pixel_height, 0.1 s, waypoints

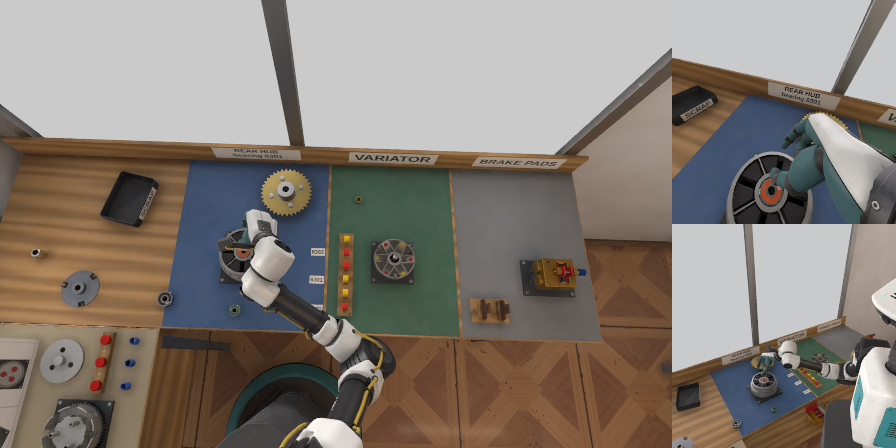R -233 959 304, -51 86 2, 5 0 100, 21, tips 15 22 124, 15 71 125, 7 44 67, -10 41 59, -22 41 53. Base. Camera 1074, 1 95 32, 100 -1 0

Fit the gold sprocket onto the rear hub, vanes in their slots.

R241230126500500500500t500500500i500501500m499500506r500500503l501499504 B500500500
